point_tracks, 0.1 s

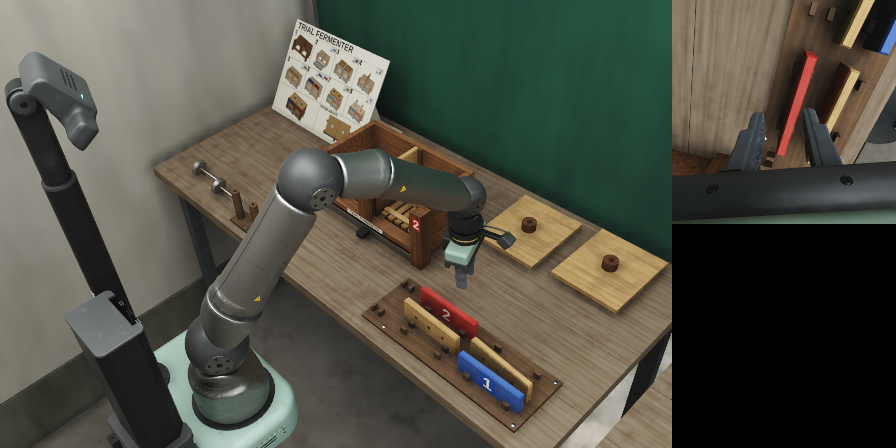R 271 109 1471, 12 72 68, -46 65 -60, 33. Base. Camera 1234, -9 -74 -66
0: (464.4, 234.5, 1.389)
1: (468.6, 266.4, 1.487)
2: (459.7, 283.9, 1.455)
base: (0.000, 0.000, 0.000)

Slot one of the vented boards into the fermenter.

0: (476.5, 256.0, 1.363)
1: (481.3, 288.3, 1.458)
2: (468.7, 305.0, 1.429)
